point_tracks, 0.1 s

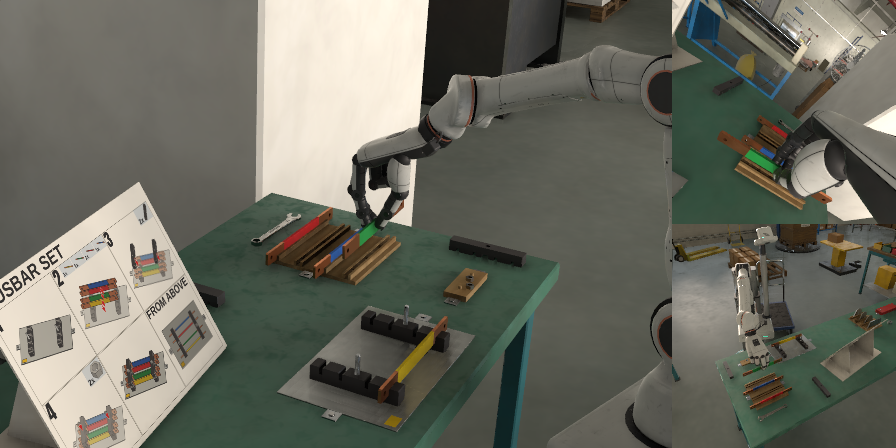R 71 -11 1989, -11 89 44, -88 -30 38, 0, tips 21 56 176, 34 76 178, 9 77 178, -14 60 80, -31 60 72. Base. Camera 1772, 4 -91 -41
0: (382.6, 156.6, 1.936)
1: (378.9, 218.5, 1.985)
2: (369.2, 215.3, 1.992)
3: (0.021, 0.056, 0.176)
4: (0.034, 0.076, 0.178)
5: (0.009, 0.077, 0.178)
6: (-0.014, 0.060, 0.080)
7: (-0.031, 0.060, 0.072)
base: (0.000, 0.000, 0.000)

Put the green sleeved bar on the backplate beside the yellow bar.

0: (385.7, 166.1, 1.892)
1: (381.4, 229.1, 1.941)
2: (371.4, 225.8, 1.949)
3: (0.023, 0.073, 0.170)
4: (0.031, 0.066, 0.174)
5: (0.008, 0.069, 0.174)
6: (-0.015, 0.061, 0.080)
7: (-0.031, 0.059, 0.072)
